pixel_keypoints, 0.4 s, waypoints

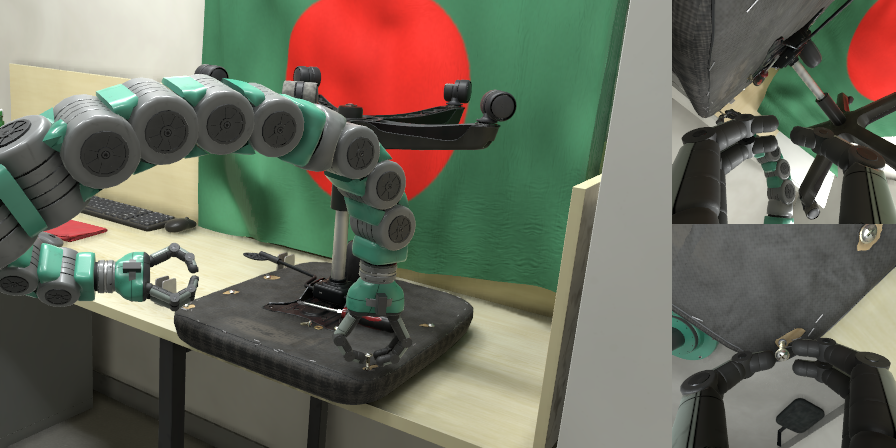R 56 229 1198, -7 97 25, 98 2 19, 15, tips 0 -17 129, 12 16 130, -12 16 131. L -253 95 1336, 97 1 23, -11 -86 50, 11, tips 0 15 130, 12 -13 131, -12 -14 131. Camera 591, 7 -97 -25

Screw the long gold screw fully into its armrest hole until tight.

R541601503531708495538698511t500500500i500500500m500500500 L295576500362566499363585501t500500500i500500500m500500500
